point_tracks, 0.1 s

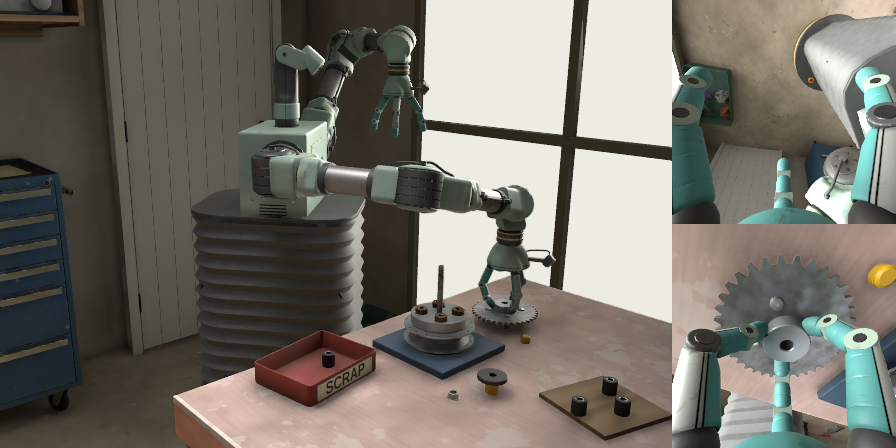R 396 186 1581, 0 97 26, -76 16 -62, 40, tips 0 -26 144, 27 13 146, -25 12 146. L 176 -275 1943, 0 97 26, -17 25 -95, 142, tips 0 82 147, 71 -41 147, -71 -41 147. Base. Camera 636, 0 -97 -26
0: (507.7, 253.6, 1.550)
1: (511.9, 299.6, 1.600)
2: (496.4, 305.7, 1.563)
3: (0.000, -0.026, 0.144)
4: (0.027, 0.013, 0.146)
5: (-0.025, 0.012, 0.146)
10: (397.4, 84.8, 1.912)
11: (394.1, 130.9, 1.866)
12: (398.6, 124.1, 2.020)
13: (0.000, 0.082, 0.147)
14: (0.071, -0.041, 0.147)
15: (-0.071, -0.041, 0.147)
base: (0.000, 0.000, 0.000)

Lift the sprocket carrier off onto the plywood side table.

0: (507.1, 254.9, 1.551)
1: (509.3, 301.6, 1.596)
2: (497.8, 306.1, 1.569)
3: (0.000, -0.001, 0.132)
4: (-0.010, -0.006, 0.121)
5: (0.011, -0.004, 0.122)
10: (397.3, 84.8, 1.913)
11: (393.9, 130.9, 1.866)
12: (398.5, 124.1, 2.021)
